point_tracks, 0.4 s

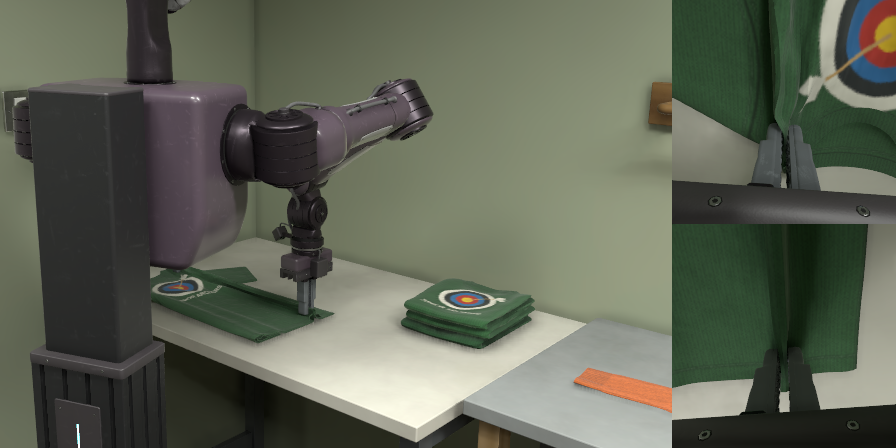R -62 175 1788, -2 97 25, 66 -17 73, 7. L -378 102 2053, -2 97 26, -65 18 -73, 4. Base. Camera 1422, 2 -97 -25
0: (305.9, 251.4, 1.758)
1: (300.9, 308.0, 1.778)
2: (309.6, 304.8, 1.797)
10: (176.3, 217.1, 2.022)
11: (173.9, 266.5, 2.044)
12: (181.8, 264.3, 2.062)
base: (0.000, 0.000, 0.000)

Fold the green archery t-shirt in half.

0: (301.8, 238.4, 1.741)
1: (297.1, 295.6, 1.762)
2: (305.2, 292.8, 1.780)
10: (172.0, 205.5, 2.006)
11: (169.9, 255.4, 2.029)
12: (177.2, 253.5, 2.045)
